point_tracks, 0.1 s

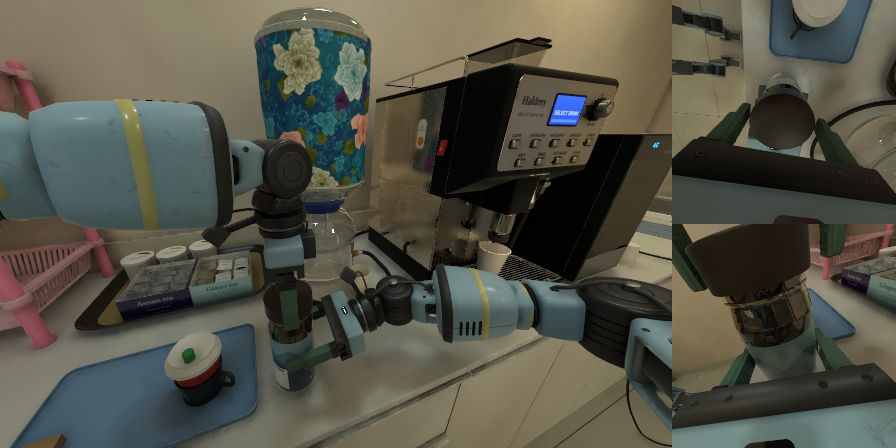R -79 211 398, -94 31 -17, -28 -36 89, 75. L -76 121 365, 0 93 38, -24 -37 90, 90. Base. Head -17 22. Camera 433, 0 -93 -38
0: (352.7, 315.9, 0.419)
1: (293.6, 366.2, 0.356)
2: (287.9, 321.5, 0.440)
10: (281.6, 229.6, 0.320)
11: (286.9, 277.3, 0.415)
12: (290.3, 322.8, 0.316)
base: (0.000, 0.000, 0.000)
head: (-0.300, 0.386)

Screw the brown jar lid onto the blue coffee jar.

0: (352.6, 315.8, 0.419)
1: (293.2, 363.4, 0.360)
2: (288.0, 323.5, 0.436)
10: (280.9, 229.6, 0.320)
11: (286.3, 284.0, 0.396)
12: (289.5, 312.4, 0.334)
